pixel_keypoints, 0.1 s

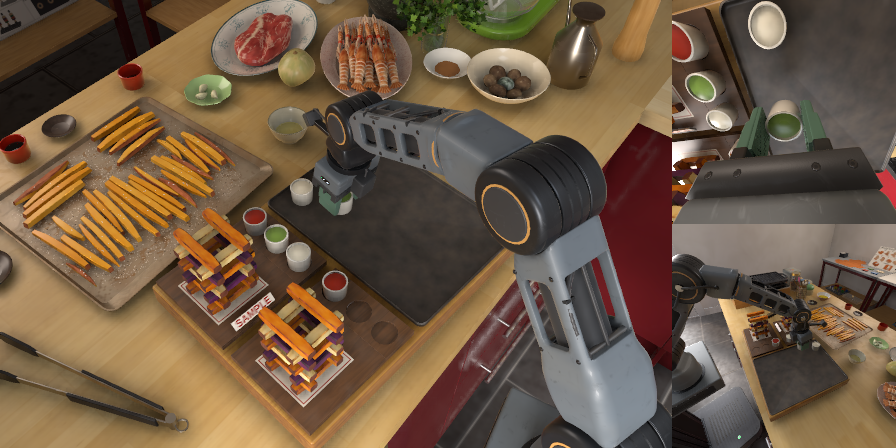R 7 -47 1070, -12 52 84, 70 -56 45, 40. Camera 930, -1 -63 -78

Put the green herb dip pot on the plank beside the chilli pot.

R518426462495507466519478465
